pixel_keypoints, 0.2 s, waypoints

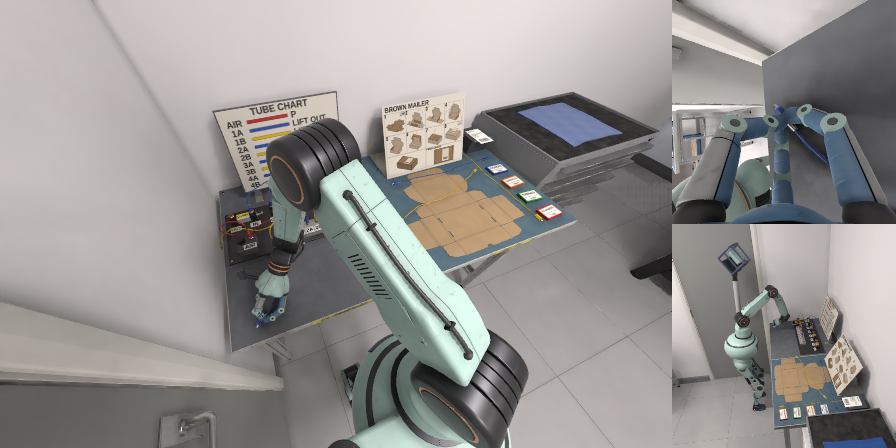R -215 274 655, -33 93 13, 30 -3 95, 0, tips 0 -4 140, 10 2 143, -10 2 143. Base. Head -20 53. Camera 709, 0 -60 -80

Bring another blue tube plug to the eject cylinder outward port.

R437580480420641460429631499t500517487i468485471m532485471
